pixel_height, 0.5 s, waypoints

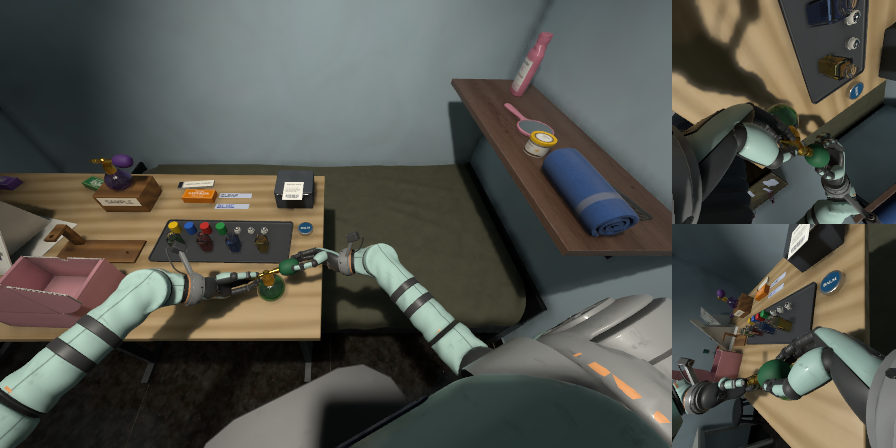R -90 559 332, -92 -5 -40, -36 56 75, 28, tips 14 16 105, 17 56 105, 4 57 105. L -175 556 296, 94 0 34, 3 -100 -8, 4, tips 13 -32 103, 20 -49 105, 5 -47 103. Base. Head -24 48. Camera 652, 2 77 64, 100 -2 0

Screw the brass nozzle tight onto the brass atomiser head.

R293263092500500500485t502527492i499482494m500491496 L254276096610500540496t499498499i500502500m500498501 B500500500 E501500
